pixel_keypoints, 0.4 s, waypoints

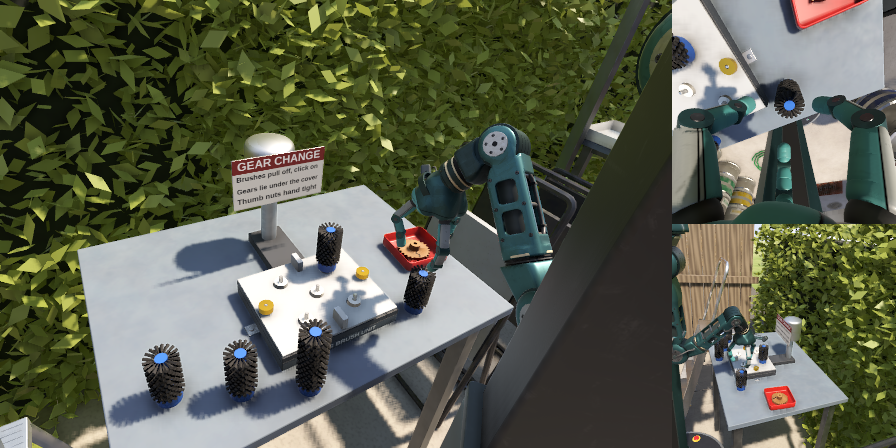R 173 47 782, -11 82 57, 91 31 -27, 76, tips 0 -46 152, 40 23 152, -40 23 152. Base. Camera 624, 10 -82 -57

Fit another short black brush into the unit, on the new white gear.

R604480519565543518615568516t500500500i500501500m499500500 B500500500
